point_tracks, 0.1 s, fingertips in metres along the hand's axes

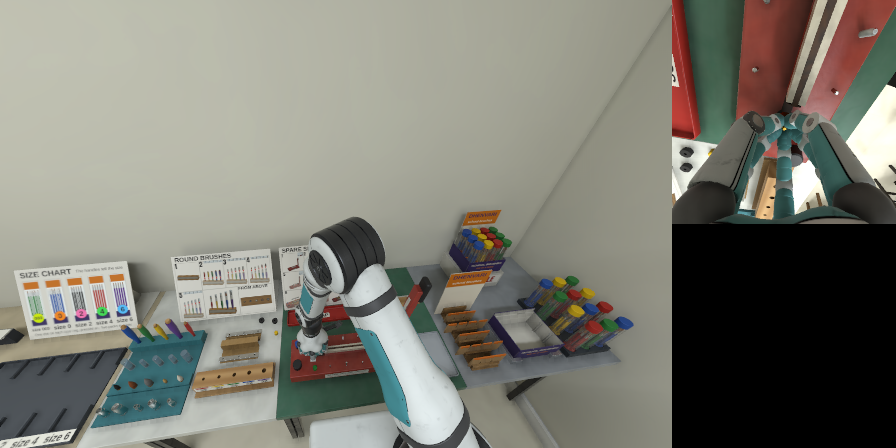R -82 472 834, 0 81 59, -53 50 -68, 8, tips 0 -12 147, 11 -3 147, 7 9 147, -7 10 147, -10 -3 147. Base. Camera 957, 0 -80 -59
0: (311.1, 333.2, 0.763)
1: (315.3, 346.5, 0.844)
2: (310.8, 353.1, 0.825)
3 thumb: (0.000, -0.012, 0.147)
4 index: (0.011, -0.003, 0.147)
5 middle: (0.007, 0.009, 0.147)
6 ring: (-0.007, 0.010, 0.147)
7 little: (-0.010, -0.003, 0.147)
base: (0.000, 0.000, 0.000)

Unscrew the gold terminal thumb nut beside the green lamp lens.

0: (311.3, 334.8, 0.768)
1: (313.7, 348.4, 0.847)
2: (312.8, 354.0, 0.831)
3 thumb: (0.000, -0.011, 0.147)
4 index: (0.008, -0.002, 0.146)
5 middle: (0.004, 0.006, 0.145)
6 ring: (-0.006, 0.008, 0.146)
7 little: (-0.007, 0.001, 0.144)
